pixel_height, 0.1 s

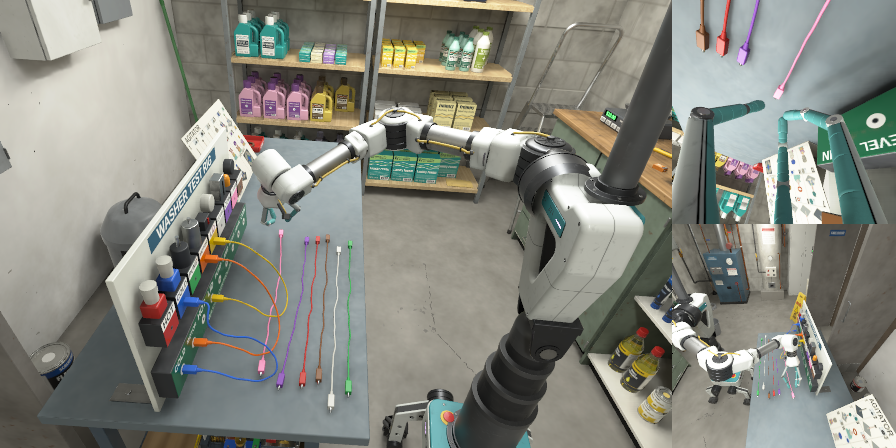R -153 697 1014, -7 86 51, -100 -4 -6, 21, tips 0 -40 199, 5 3 198, -5 1 198. Base. Camera 783, 3 57 82, 100 -6 0

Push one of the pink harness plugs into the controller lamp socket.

R275222054500511501497t500500500i498499499m502501499 B500500500
